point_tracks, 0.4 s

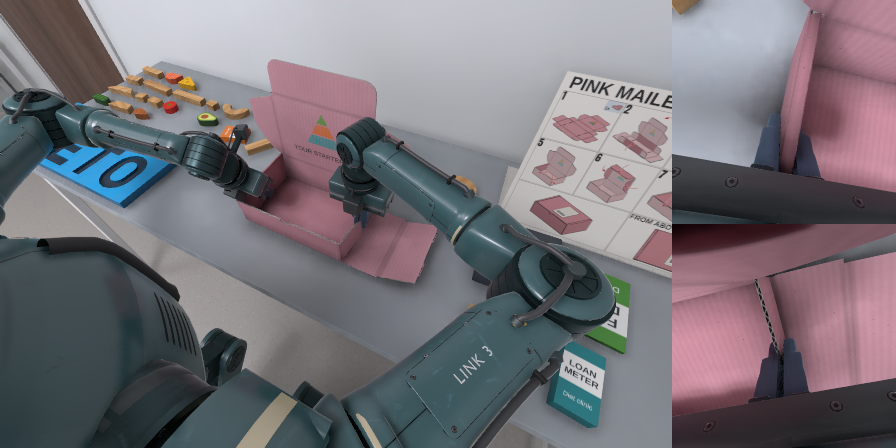R 53 -8 633, 7 55 83, 88 35 -30, 3. L -166 -78 711, 26 16 95, 88 36 -30, 10. Base. Camera 1303, -1 -61 -80
0: (360.3, 180.9, 0.533)
1: (355.3, 217.2, 0.636)
2: (365.2, 221.0, 0.629)
10: (234.7, 173.5, 0.597)
11: (269.3, 191.9, 0.706)
12: (259.0, 187.7, 0.715)
base: (0.000, 0.000, 0.000)

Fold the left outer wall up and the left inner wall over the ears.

0: (360.6, 180.4, 0.534)
1: (355.3, 216.7, 0.637)
2: (365.8, 220.8, 0.630)
10: (237.4, 180.3, 0.611)
11: (270.2, 197.1, 0.722)
12: (260.9, 193.1, 0.730)
